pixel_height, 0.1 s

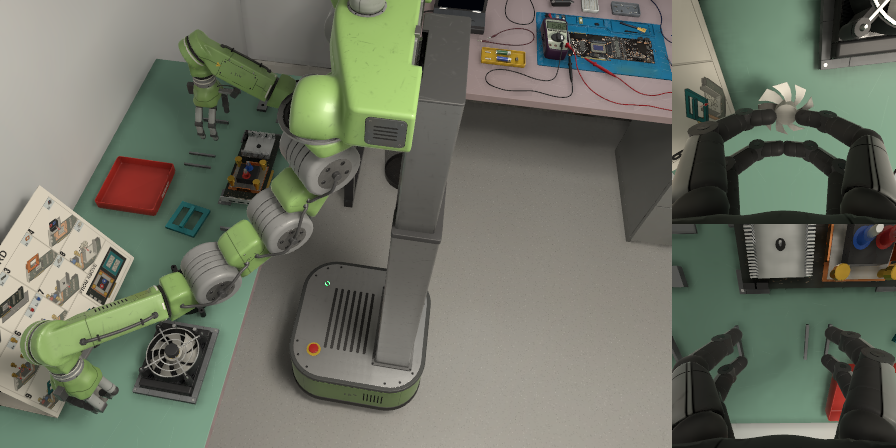R -347 1194 1202, 0 100 0, -17 0 -99, 92, tips 19 -54 147, 18 54 147, -18 54 147, -18 -54 146. L -519 1226 414, -3 100 -7, 95 1 -31, 18, tips 18 18 131, 18 -15 131, -18 -6 127, -18 6 127. Base. Camera 1295, 0 82 58, 100 0 0

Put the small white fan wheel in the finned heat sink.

R214121101500500500499i500501500m500501500r500500500 L096382102501496499486t500490494i500515491m500506496r500494496 B500500500
